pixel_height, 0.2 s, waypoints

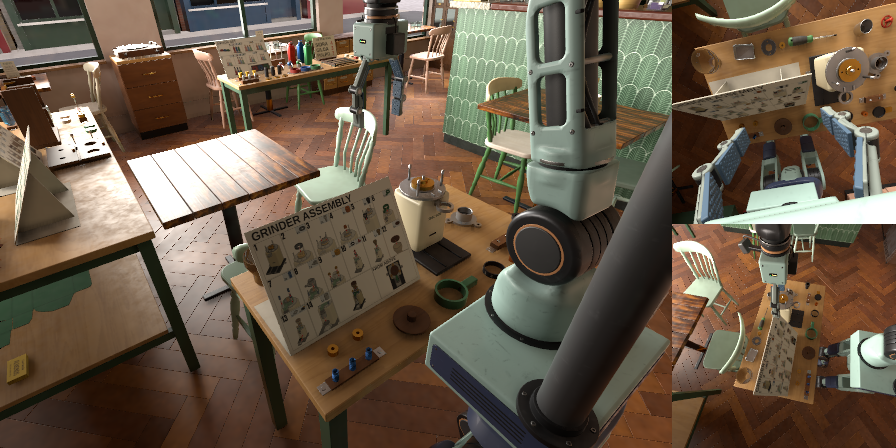R 85 272 817, 0 100 -1, 78 0 63, 105. Base. Camera 734, -2 57 82, 100 3 0

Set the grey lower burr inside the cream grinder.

R360118442501494500481 B500500500
